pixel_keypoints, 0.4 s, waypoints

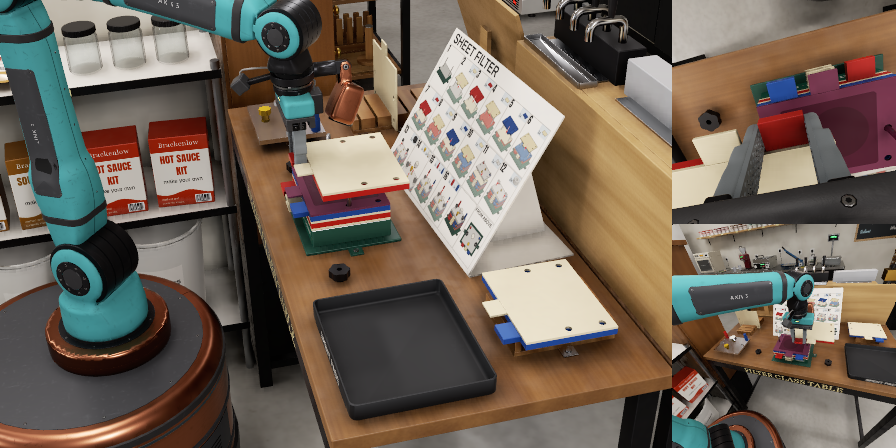R -63 -115 1581, 5 85 53, -21 -51 83, 35. Camera 897, -4 -85 -52

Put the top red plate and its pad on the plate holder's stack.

R484362407490472419487462402
